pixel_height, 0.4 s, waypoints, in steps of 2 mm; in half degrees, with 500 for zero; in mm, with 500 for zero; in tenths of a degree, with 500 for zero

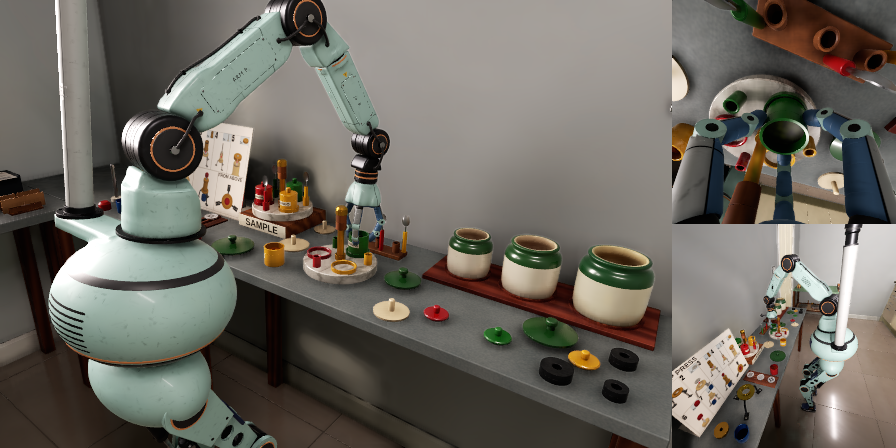R 72 487 1180, -8 99 -7, 71 1 -71, 48, tips 0 -30 146, 27 16 146, -29 17 146. Base. Camera 1322, 1 36 93, 100 -2 0

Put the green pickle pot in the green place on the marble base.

R358237414500499500486t500514495i480490492m520490493 B500500500
